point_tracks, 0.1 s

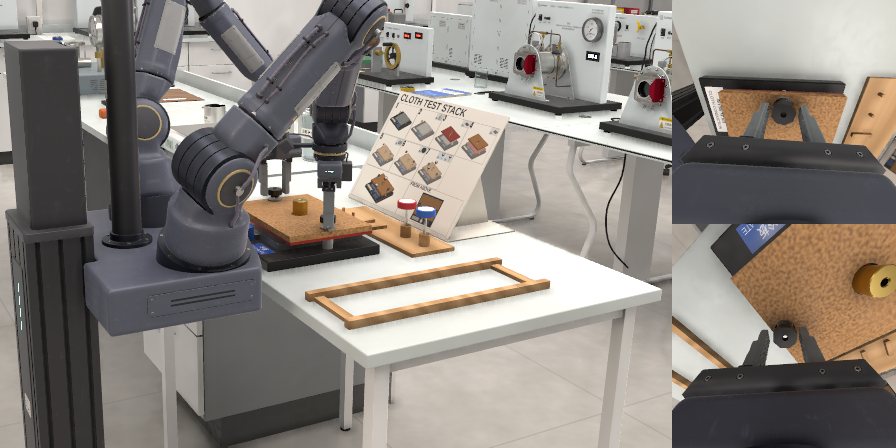R -15 -15 1827, -2 96 29, -2 -29 96, 42. L -137 -78 2032, -2 96 28, 89 -11 44, 42. Base. Camera 593, 2 -96 -28
0: (328.6, 157.4, 1.793)
1: (327.6, 220.1, 1.798)
2: (327.3, 211.5, 1.857)
10: (273.9, 135.2, 1.998)
11: (286.5, 186.8, 2.045)
12: (261.2, 189.5, 2.018)
base: (0.000, 0.000, 0.000)

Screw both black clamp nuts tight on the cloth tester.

0: (329.0, 157.7, 1.793)
1: (332.1, 218.5, 1.811)
2: (323.4, 213.5, 1.844)
10: (274.1, 135.6, 1.998)
11: (279.6, 186.9, 2.047)
12: (268.6, 190.1, 2.017)
